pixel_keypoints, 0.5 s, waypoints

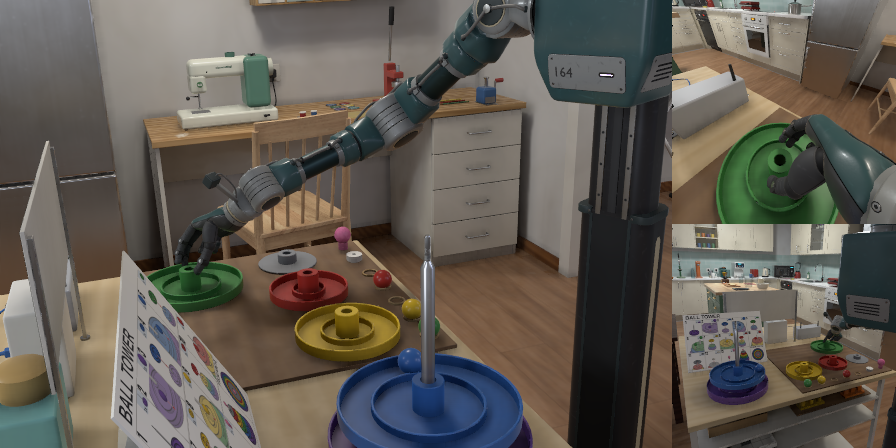R -298 81 1493, -40 92 -6, -62 -22 75, 53, tips 15 13 124, 24 81 126, 7 80 125, -10 40 66, -21 39 60. Base. Camera 616, -5 -94 -33

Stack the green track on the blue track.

R379487503362572507349561499t500507500i500491500m500490500r500500500l500500500 B500500500
